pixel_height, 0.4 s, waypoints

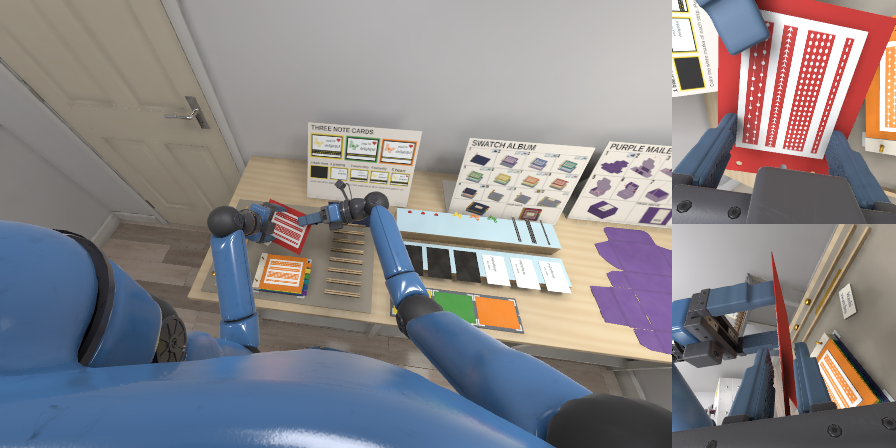R -97 642 423, -94 33 -4, 26 82 51, 22. L -190 658 426, 28 81 51, -38 58 -72, 87. Base. Head 11 57. Camera 843, 0 84 54, 100 0 0

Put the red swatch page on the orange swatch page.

R346209208538480477500 L272249115455477512483 B500500500 E500500
